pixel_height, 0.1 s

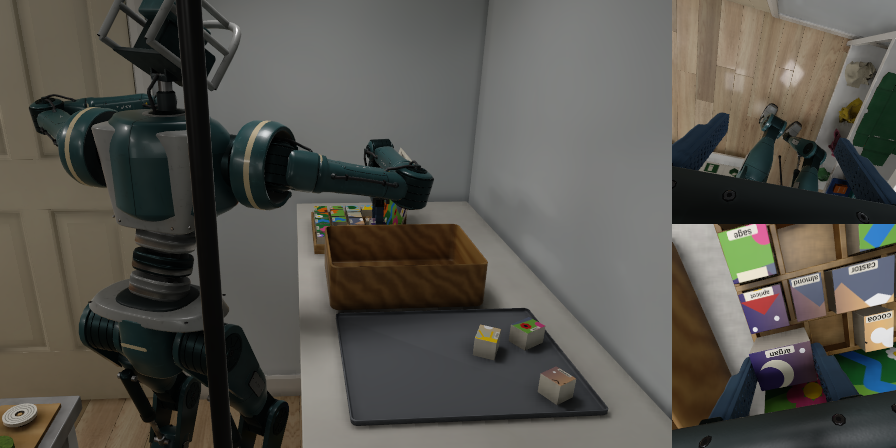R 124 550 1466, 0 100 0, -7 0 100, 55. L -475 439 1568, 0 100 -1, 100 0 9, 110. Base. Camera 630, 0 35 94, 100 -1 0

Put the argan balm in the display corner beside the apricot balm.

R376226067500500500498 L172172191 B500500500
